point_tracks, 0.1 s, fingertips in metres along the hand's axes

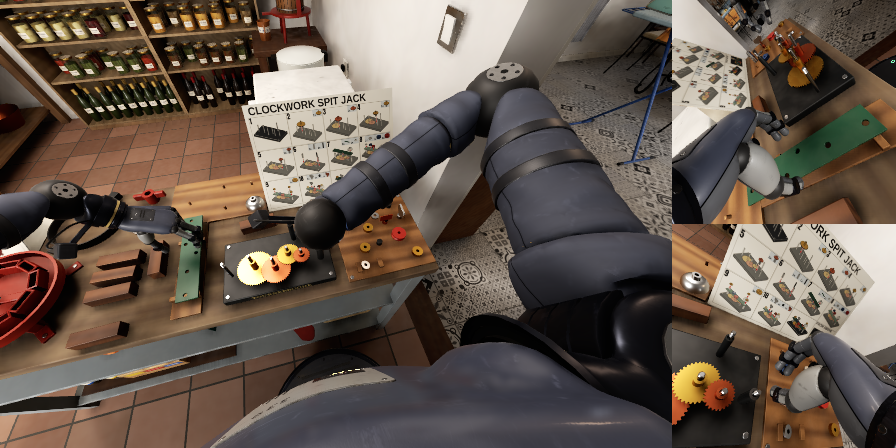R -28 12 551, 1 52 85, 7 -85 52, 22, tips 15 29 125, 23 65 125, 6 65 125, -10 41 65, -22 39 59. L -393 54 591, 2 57 82, -96 24 -14, 62, tips 15 -8 124, 24 -85 125, 7 -85 126, -10 -40 66, -21 -39 60. Base. Camera 1404, 0 -58 -82
0: (320.0, 196.8, 0.448)
1: (322.5, 235.8, 0.540)
2: (324.2, 220.6, 0.562)
3 thumb: (0.015, 0.029, 0.125)
4 index: (0.023, 0.065, 0.125)
5 middle: (0.006, 0.065, 0.125)
6 ring: (-0.010, 0.041, 0.065)
7 little: (-0.022, 0.039, 0.059)
10: (147.4, 216.4, 0.492)
11: (162.7, 248.5, 0.585)
12: (196.7, 240.5, 0.596)
13 thumb: (0.015, -0.008, 0.124)
14 index: (0.024, -0.085, 0.125)
15 middle: (0.007, -0.085, 0.126)
16 ring: (-0.010, -0.040, 0.066)
17 little: (-0.021, -0.039, 0.060)
base: (0.000, 0.000, 0.000)

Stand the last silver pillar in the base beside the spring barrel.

0: (335.3, 183.0, 0.477)
1: (335.6, 222.6, 0.568)
2: (335.3, 208.7, 0.590)
6 ring: (-0.010, 0.041, 0.066)
7 little: (-0.021, 0.039, 0.059)
10: (147.8, 216.1, 0.492)
11: (163.1, 248.3, 0.585)
12: (196.9, 240.3, 0.596)
13 thumb: (0.015, -0.009, 0.124)
14 index: (0.023, -0.085, 0.126)
16 ring: (-0.010, -0.040, 0.065)
17 little: (-0.021, -0.039, 0.059)
base: (0.000, 0.000, -0.001)
